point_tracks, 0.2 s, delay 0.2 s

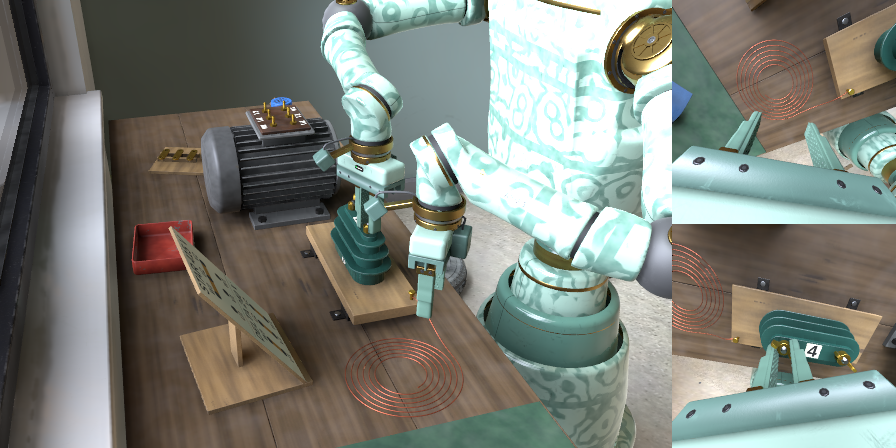R 55 -3 1178, 0 87 49, -66 -37 65, 18. L 134 99 999, -1 87 50, 35 -46 81, 62. Base. Camera 716, 0 -87 -49
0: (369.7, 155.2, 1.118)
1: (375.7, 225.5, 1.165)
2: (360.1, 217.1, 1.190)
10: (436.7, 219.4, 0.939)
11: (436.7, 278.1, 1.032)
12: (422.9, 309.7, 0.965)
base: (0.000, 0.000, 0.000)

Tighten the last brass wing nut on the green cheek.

0: (369.4, 154.8, 1.119)
1: (380.3, 228.3, 1.157)
2: (354.2, 213.7, 1.199)
10: (436.7, 219.1, 0.939)
11: (436.8, 277.9, 1.032)
12: (422.9, 309.5, 0.965)
